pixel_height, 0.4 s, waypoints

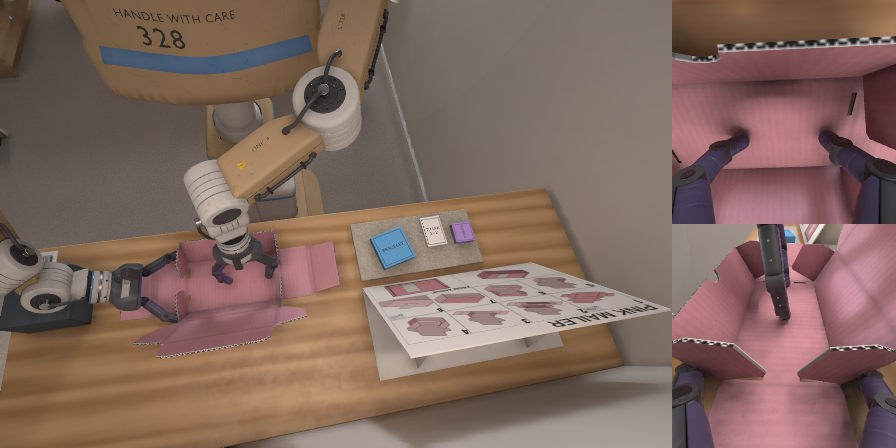R -260 740 154, 84 53 14, 16 0 -99, 126, tips 0 -75 143, 0 70 145. L -140 736 175, 3 98 -21, 99 1 16, 69, tips 0 43 146, 0 -42 146. Base. Camera 754, 7 92 38, 100 -7 0

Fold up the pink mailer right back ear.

R191284015500500500468t500544508i500443504 L249276005501500499508t500499500i500493502 B500500500
